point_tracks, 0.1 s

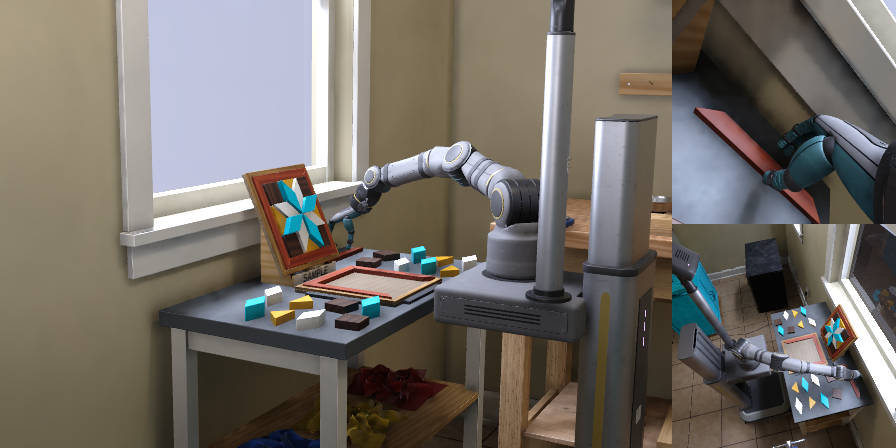R 13 58 2513, -1 99 17, -88 -9 46, 33, tips 12 16 105, 18 62 106, 4 62 105. Base. Camera 527, 1 -99 -17
0: (340.3, 200.8, 2.493)
1: (348.2, 245.0, 2.501)
2: (331.1, 243.0, 2.525)
3: (0.012, 0.016, 0.105)
4: (0.018, 0.062, 0.106)
5: (0.004, 0.062, 0.105)
base: (0.000, 0.000, 0.000)

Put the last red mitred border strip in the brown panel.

0: (340.3, 203.2, 2.493)
1: (348.2, 247.4, 2.501)
2: (331.1, 245.4, 2.525)
4: (0.018, 0.062, 0.105)
